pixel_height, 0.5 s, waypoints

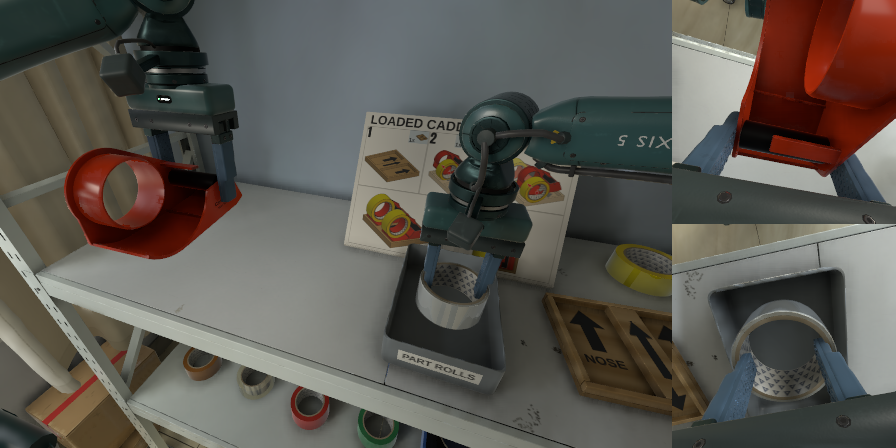R 161 293 307, -1 100 0, -95 -1 30, 56. L -177 173 356, -3 100 -8, -96 0 29, 75. Base. Head 17 33. Camera 424, 0 54 84, 100 0 0

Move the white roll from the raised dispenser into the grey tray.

R451288119500500500506 L198185252500500500485 B500500500
